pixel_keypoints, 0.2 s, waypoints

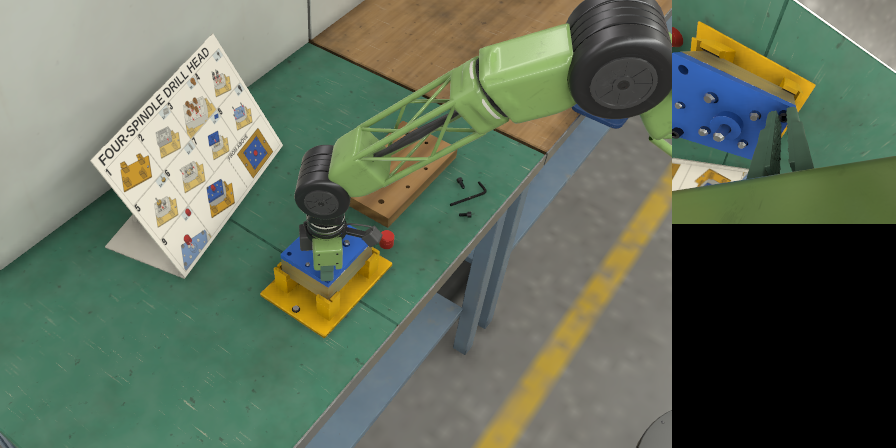R -17 94 1367, 0 66 75, 7 75 -66, 10. Base. Camera 1202, 0 -66 -75

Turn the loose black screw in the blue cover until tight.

R489511500489561503490591496 B500500500
